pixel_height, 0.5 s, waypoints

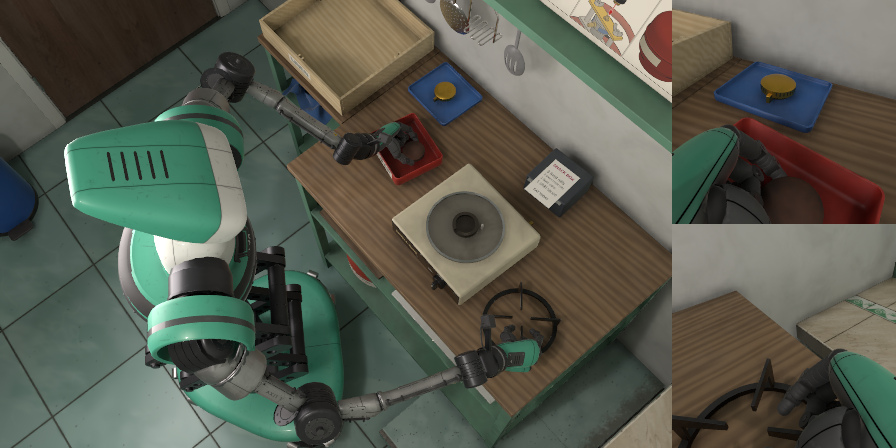R 253 1617 459, 15 74 66, 98 0 -22, 18, tips 15 24 124, 15 70 125, 6 43 74, -9 39 66, -21 39 59. L 29 1649 967, 65 74 -16, -24 0 -97, 35, tips 14 -11 124, 14 -78 125, 6 -45 63, -10 -43 56, -22 -42 51. Base. Camera 1671, -10 90 42, 99 11 0

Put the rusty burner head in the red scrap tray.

R521330054500500500499t500500500i501499500m500500500r500501500l500500500 L412147033500500502504t500503500i500497500m500500500r500500500l501500500 B500500500
